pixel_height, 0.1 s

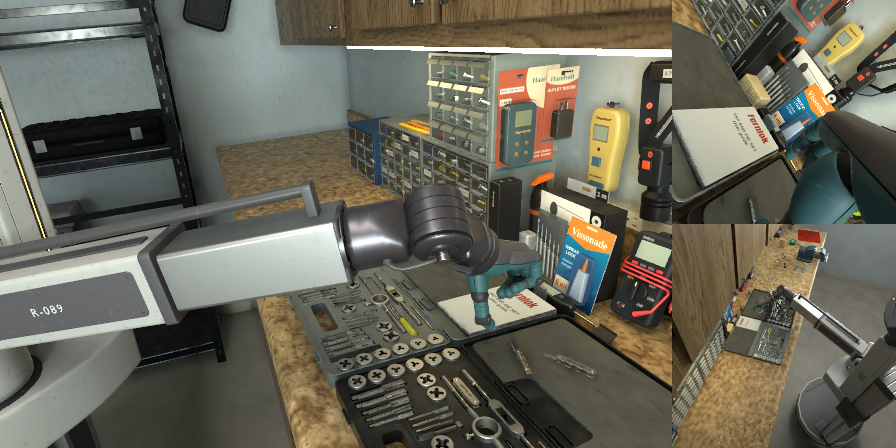R 204 380 587, 23 97 6, 68 -20 70, 41, tips 15 6 119, 15 88 120, 6 37 86, -9 32 79, -18 32 70. Camera 470, -3 37 93, 100 9 0

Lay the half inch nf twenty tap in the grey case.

R508311083503530510489t501509488i501492487m500500500r500499499l501500500
